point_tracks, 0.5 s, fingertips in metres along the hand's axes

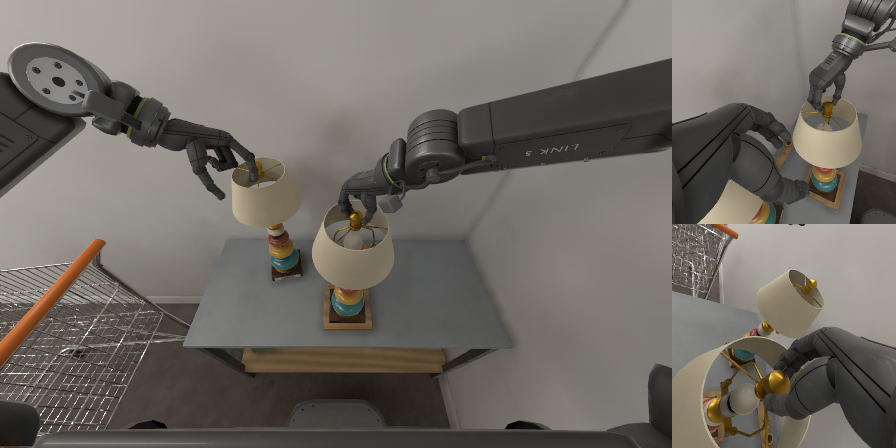R 42 -17 450, 0 67 74, -76 -48 44, 24, tips 13 21 105, 20 58 105, 6 57 106, -8 34 55, -18 33 50. L -165 -67 371, 36 82 44, -67 56 -49, 47, tips 12 -9 105, 20 -69 105, 5 -69 105, -8 -34 55, -18 -32 50. Base. Head 0 48. Camera 806, 0 -67 -74
0: (361.0, 162.6, 0.361)
1: (364.9, 219.7, 0.440)
2: (347.3, 209.5, 0.460)
3 thumb: (0.013, 0.021, 0.105)
4 index: (0.020, 0.058, 0.105)
5 middle: (0.006, 0.057, 0.106)
6 ring: (-0.008, 0.034, 0.055)
7 little: (-0.018, 0.033, 0.050)
10: (188.2, 106.5, 0.318)
11: (216.4, 192.7, 0.354)
12: (252.5, 173.7, 0.387)
13 thumb: (0.012, -0.009, 0.105)
14 index: (0.020, -0.069, 0.105)
15 middle: (0.005, -0.069, 0.105)
16 ring: (-0.008, -0.034, 0.055)
17 little: (-0.018, -0.032, 0.050)
base: (0.000, 0.000, 0.000)
head: (0.001, 0.836)

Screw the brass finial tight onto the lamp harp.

0: (361.0, 162.0, 0.361)
1: (360.8, 217.1, 0.445)
2: (351.2, 211.0, 0.456)
3 thumb: (0.015, 0.042, 0.098)
4 index: (0.019, 0.048, 0.103)
5 middle: (0.005, 0.044, 0.102)
6 ring: (-0.008, 0.034, 0.052)
7 little: (-0.017, 0.033, 0.047)
10: (188.3, 106.5, 0.318)
11: (216.5, 192.7, 0.354)
12: (252.6, 173.6, 0.387)
14 index: (0.020, -0.068, 0.105)
15 middle: (0.005, -0.068, 0.105)
